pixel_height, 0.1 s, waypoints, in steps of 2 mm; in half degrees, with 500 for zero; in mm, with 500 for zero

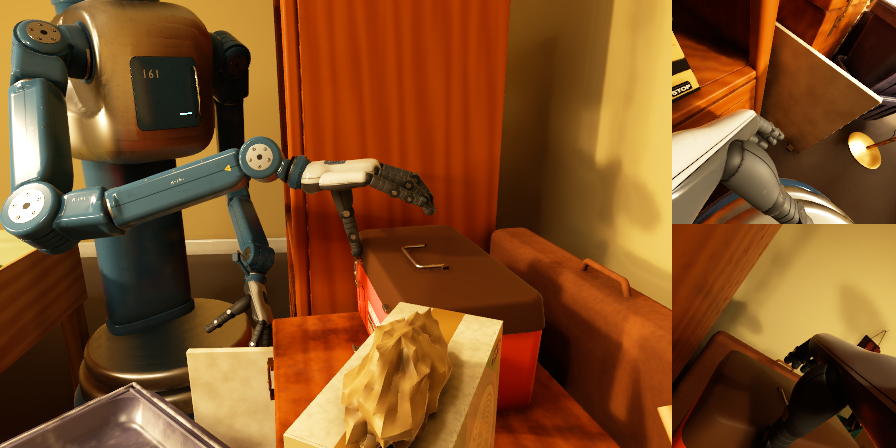R 99 276 925, 55 83 -6, 83 -55 -9, 136, tips 21 -16 175, 30 149 177, 6 149 178, -18 150 173, -40 147 146. L -323 717 1256, -64 66 -38, -74 -42 53, 136, tips 22 15 175, 30 -149 177, 6 -149 178, -18 -150 173, -40 -147 146. Camera 1071, -1 28 96, 100 3 0

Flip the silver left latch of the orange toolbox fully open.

R391226397500500499500t500500500i500500500m500500500r500500500l500500500 L228344177501499499500
